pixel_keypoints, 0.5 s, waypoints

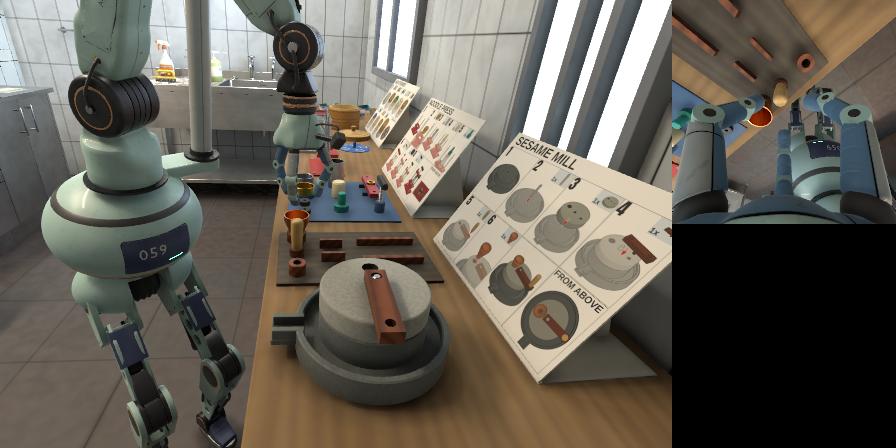R -69 -62 716, -4 90 43, -94 11 -33, 51, tips 0 -34 147, 29 17 147, -29 17 146. Base. Camera 421, 5 -90 -44

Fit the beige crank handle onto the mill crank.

R460382545476467542444472545t500500500i500500500m500500500
